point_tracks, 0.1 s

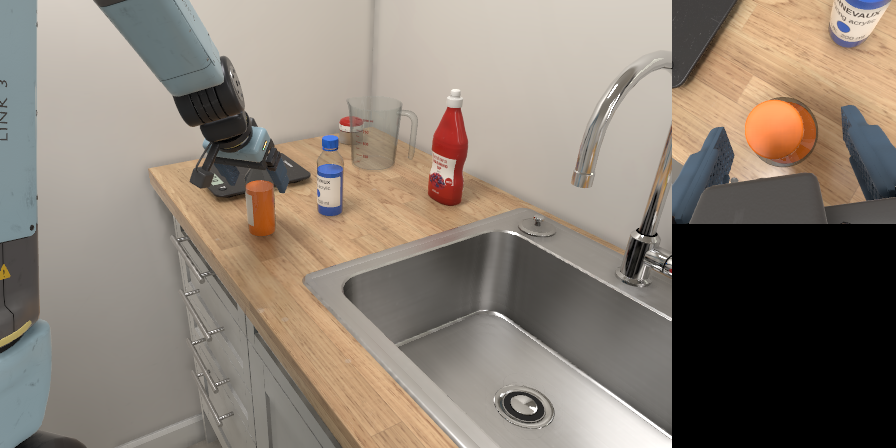R -136 -77 959, 18 47 86, 95 16 -28, 84. Camera 659, 1 -88 -47
0: (232.7, 136.1, 0.855)
1: (229.3, 174.2, 0.974)
2: (284.2, 182.3, 0.944)

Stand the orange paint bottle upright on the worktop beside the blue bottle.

0: (226.1, 117.5, 0.826)
1: (223.4, 159.2, 0.944)
2: (279.8, 167.0, 0.915)
